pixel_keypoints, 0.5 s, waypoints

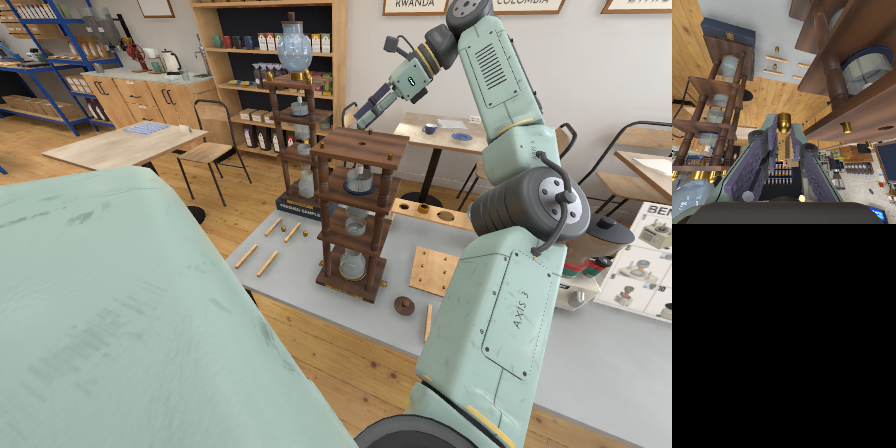R 68 -250 533, -70 46 54, -13 66 -74, 17. Base. Head 48 42. Camera 615, 0 -75 -67

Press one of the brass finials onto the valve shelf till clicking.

R583245324531319339531323357 B501500500 E499500
